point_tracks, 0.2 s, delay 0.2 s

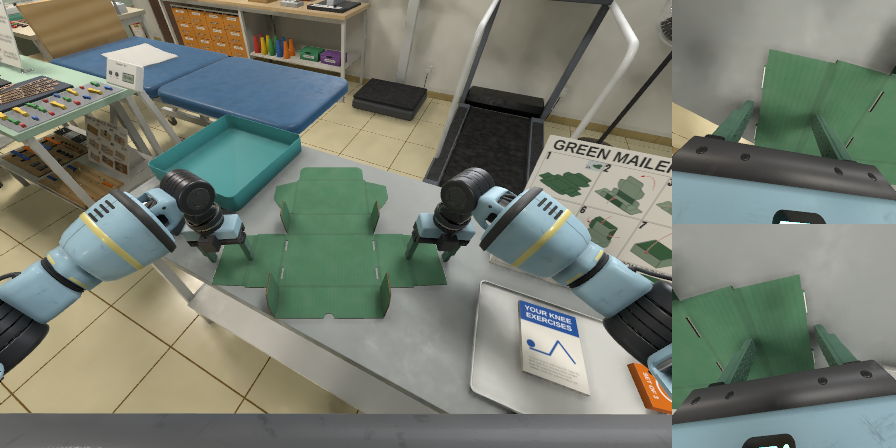R 222 75 651, -9 65 75, 100 7 6, 81. L -253 77 650, 9 65 76, 100 -6 -6, 82. Base. Head 0 49. Camera 556, 0 -66 -75
0: (446.5, 221.5, 0.561)
1: (406.1, 252.7, 0.648)
2: (446.9, 255.3, 0.654)
10: (208.4, 222.5, 0.559)
11: (251.0, 253.6, 0.647)
12: (210.1, 255.9, 0.653)
base: (0.000, 0.000, 0.000)
head: (0.001, 0.852)

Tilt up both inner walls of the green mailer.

0: (439.2, 221.2, 0.561)
1: (399.5, 252.5, 0.648)
2: (439.8, 255.2, 0.655)
10: (216.1, 222.5, 0.560)
11: (257.9, 253.5, 0.647)
12: (217.7, 256.0, 0.654)
head: (-0.001, 0.851)
